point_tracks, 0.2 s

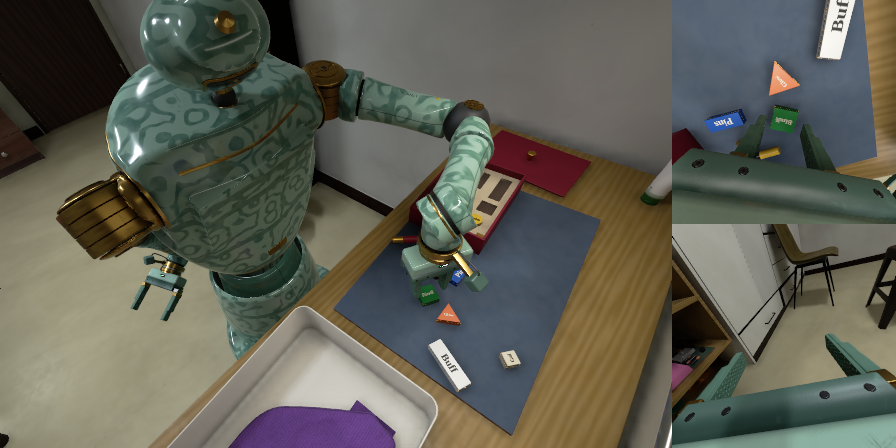R -560 262 1002, -31 88 -37, -93 -19 33, 110. L 183 123 652, 9 66 74, -95 27 -13, 48. Base. Camera 1367, -9 -66 -74
0: (168.9, 272.9, 1.046)
1: (165.6, 316.0, 0.981)
2: (133.7, 304.2, 1.024)
10: (436.8, 248.8, 0.563)
11: (412.3, 290.9, 0.648)
12: (444.1, 280.8, 0.656)
base: (0.000, 0.000, 0.000)

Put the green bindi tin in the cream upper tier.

0: (168.9, 272.9, 1.046)
1: (165.7, 316.0, 0.981)
2: (133.7, 304.2, 1.024)
10: (436.4, 251.3, 0.568)
11: (412.2, 292.8, 0.653)
12: (443.7, 282.7, 0.661)
